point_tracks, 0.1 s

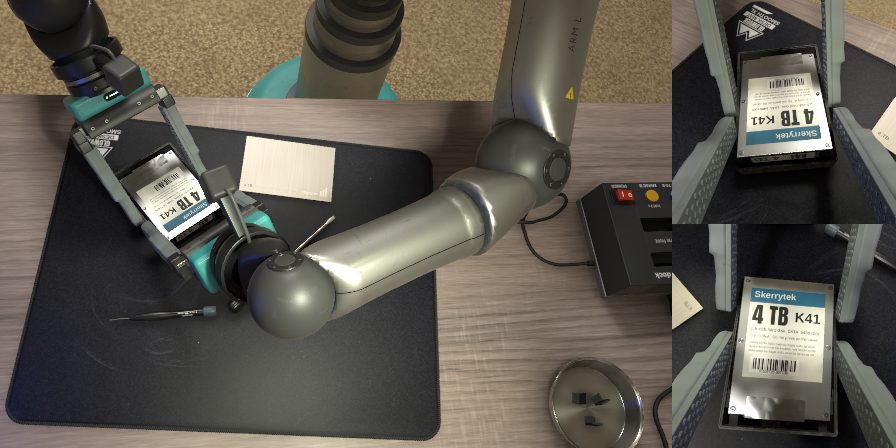R -192 -36 646, 32 77 55, -76 55 -34, 77. L -165 -15 625, -57 -31 76, 76 -54 35, 75. Camera 632, 16 -37 -92
0: (110.4, 97.5, 0.580)
1: (202.5, 169.5, 0.663)
2: (129.0, 215.2, 0.629)
10: (231.9, 247.4, 0.533)
11: (221.1, 187.2, 0.641)
12: (147.0, 233.3, 0.608)

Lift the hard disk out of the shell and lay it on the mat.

0: (111.6, 100.8, 0.588)
1: (198.7, 173.7, 0.669)
2: (133.0, 214.3, 0.639)
10: (232.0, 248.0, 0.533)
11: (221.3, 187.8, 0.641)
12: (147.2, 234.0, 0.608)
